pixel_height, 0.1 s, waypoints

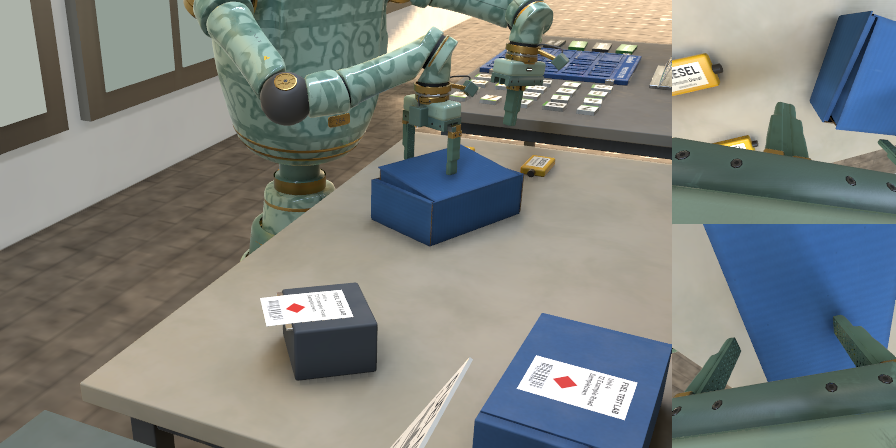R 180 483 1428, 1 100 -1, 62 -1 -78, 105. L 359 438 1560, -11 99 -8, -78 -14 -61, 0. Base. Camera 589, 0 40 92, 100 0 0

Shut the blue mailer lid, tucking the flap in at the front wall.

R425165092501500501499 L509118151499500501500 B500500500
